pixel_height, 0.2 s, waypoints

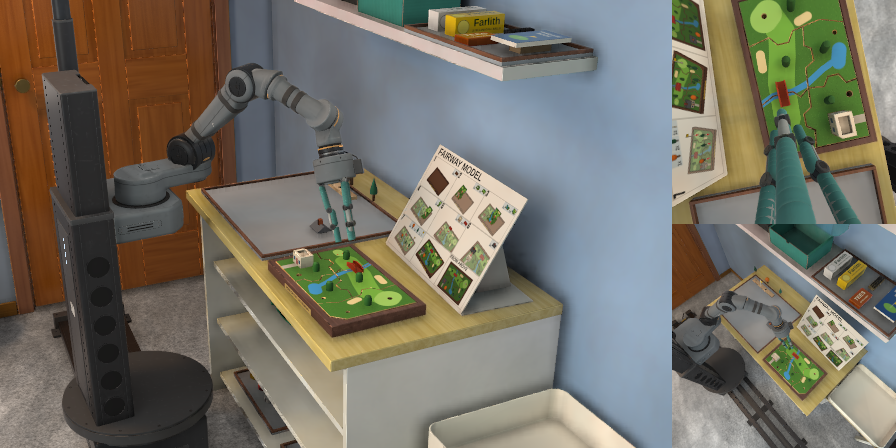R 29 881 1988, 19 91 -37, -57 -20 -79, 30. Base. Camera 975, 0 39 92, 100 0 0

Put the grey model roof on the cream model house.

R338225094499501500500
